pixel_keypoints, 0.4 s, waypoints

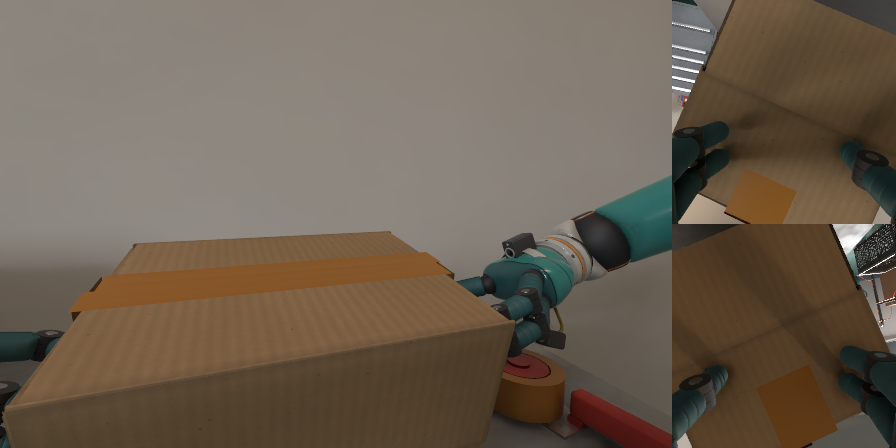R 107 95 319, -89 31 -33, 33 -7 -94, 85, tips 0 -52 146, 12 50 146, -12 50 147. L -182 110 227, 94 25 23, -25 6 97, 84, tips 0 52 145, 12 -49 147, -12 -50 147. Base. Camera 288, 0 -100 -9

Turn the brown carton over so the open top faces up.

R707580443580598450651676459t500502500i500500500m500502500 L082707420276653471189820443t500501501i500500500m500502501 B500500500
